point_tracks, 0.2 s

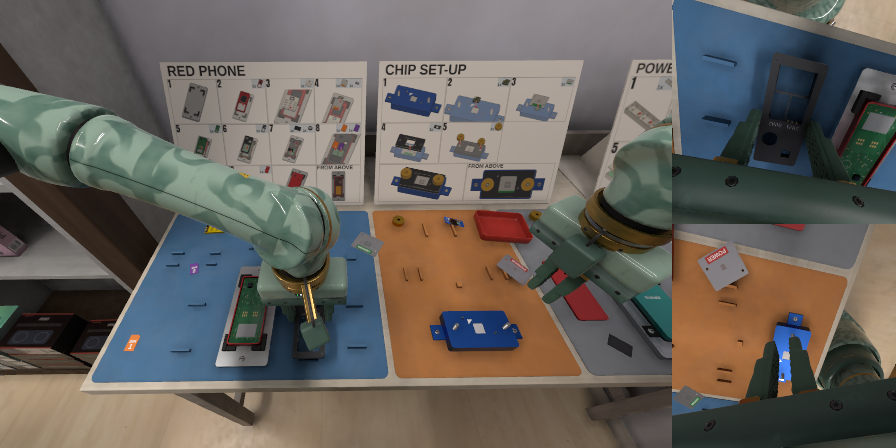R 289 88 371, 0 67 74, 43 67 -61, 13. L -42 141 431, 0 67 74, -100 2 -1, 48. Base. Head 0 48. Camera 447, 0 -67 -74
0: (611.3, 229.7, 0.282)
1: (534.5, 277.2, 0.381)
2: (555.9, 296.6, 0.361)
10: (301.9, 270.9, 0.342)
11: (287.7, 311.9, 0.430)
12: (330.1, 311.1, 0.431)
base: (0.000, 0.000, 0.000)
head: (0.002, 0.832)

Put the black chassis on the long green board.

0: (611.4, 229.8, 0.282)
1: (534.5, 277.2, 0.381)
2: (556.0, 296.7, 0.361)
10: (300.4, 266.2, 0.333)
11: (287.2, 309.0, 0.421)
12: (328.5, 308.3, 0.422)
